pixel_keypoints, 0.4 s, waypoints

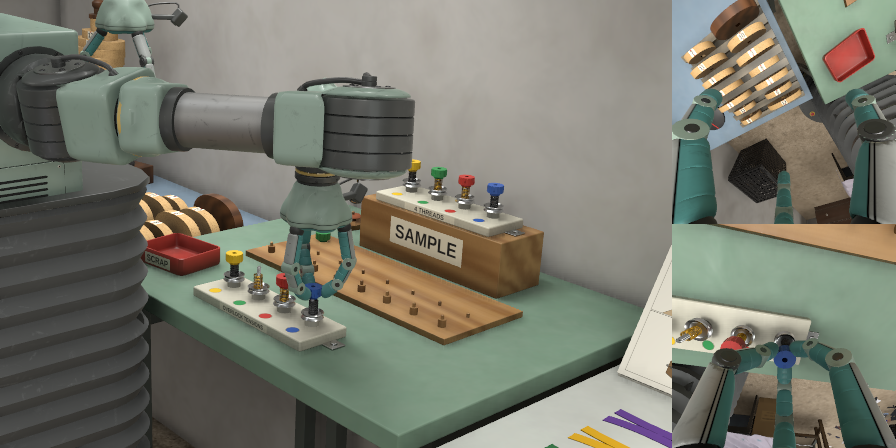R -31 85 1364, -4 95 30, 36 29 -89, 17, tips 0 -15 146, 15 7 146, -15 9 145. L -356 -236 1709, -4 95 30, 67 25 -70, 142, tips 0 82 147, 71 -41 147, -71 -41 147. Base. Camera 559, 4 -95 -30

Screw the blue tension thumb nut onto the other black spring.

R480467499482591494471597505t499520489i471490482m526483481 L290184500 B500500500
